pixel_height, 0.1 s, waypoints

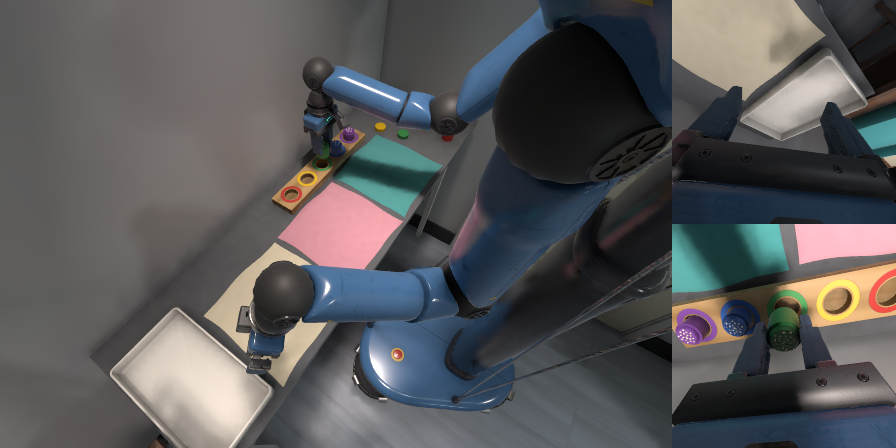R -45 654 722, 0 100 0, -58 0 -82, 37. L -141 590 155, -32 95 0, -2 0 -100, 94. Base. Camera 748, -1 83 56, 100 1 0

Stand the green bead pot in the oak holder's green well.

R321153067500500500494 L260336158 B500500500
